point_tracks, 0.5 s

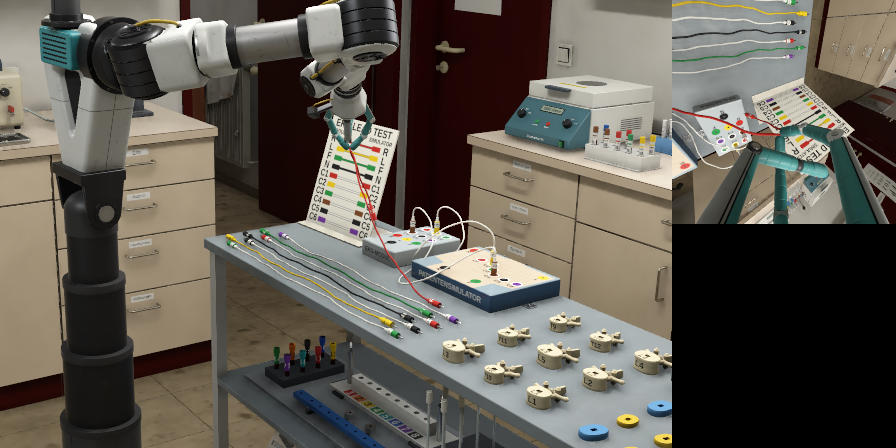R 30 -175 2353, 3 53 85, 6 -85 52, 32, tips 0 53 154, 5 -3 195, -7 -3 195. Base. Camera 763, 2 -96 -28
0: (347.3, 111.9, 2.251)
1: (347.8, 154.4, 2.340)
2: (349.2, 135.6, 2.367)
3: (0.000, 0.053, 0.154)
4: (0.005, -0.003, 0.195)
5: (-0.007, -0.003, 0.195)
base: (0.000, 0.000, 0.000)

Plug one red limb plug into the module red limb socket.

0: (332.4, 120.6, 2.291)
1: (330.8, 163.2, 2.378)
2: (330.6, 142.3, 2.408)
4: (-0.011, -0.006, 0.188)
5: (0.010, -0.006, 0.189)
